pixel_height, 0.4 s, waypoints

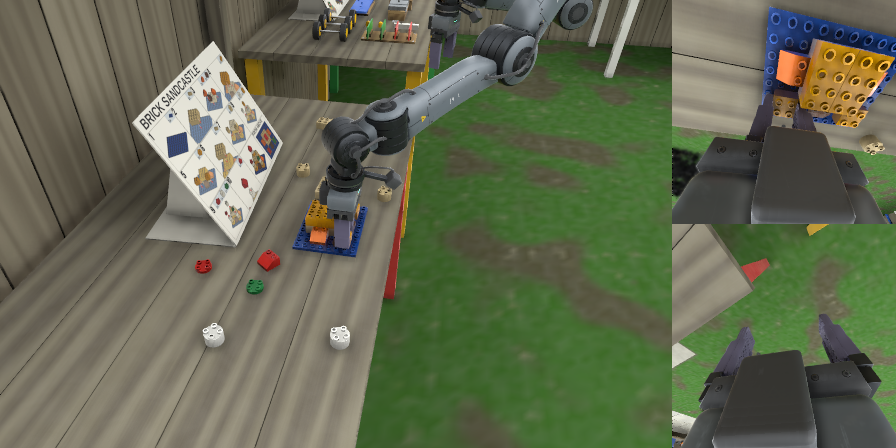R 302 521 1430, 0 100 0, 53 0 85, 94. L 16 634 769, 0 100 0, 20 0 98, 31. Base. Camera 660, 0 62 79, 100 0 0

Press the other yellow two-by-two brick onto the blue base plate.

R441057140 L343234026500500500515 B500500500
